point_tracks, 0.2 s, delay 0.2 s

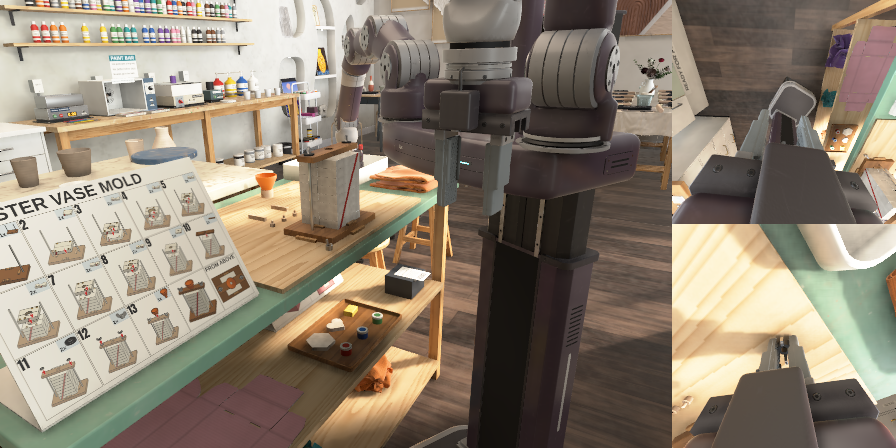R 39 -111 1561, 3 94 34, 86 -19 46, 16. L 144 -29 515, 3 94 34, -76 -20 62, 42. Base. Camera 1307, -3 -94 -34
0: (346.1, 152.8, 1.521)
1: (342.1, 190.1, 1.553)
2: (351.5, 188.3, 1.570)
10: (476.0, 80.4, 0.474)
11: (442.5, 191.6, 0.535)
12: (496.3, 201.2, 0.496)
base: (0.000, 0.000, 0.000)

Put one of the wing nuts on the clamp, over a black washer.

0: (346.1, 146.7, 1.515)
1: (342.9, 184.1, 1.548)
2: (350.7, 182.7, 1.561)
10: (476.0, 80.4, 0.474)
11: (442.6, 191.6, 0.535)
12: (496.4, 201.2, 0.496)
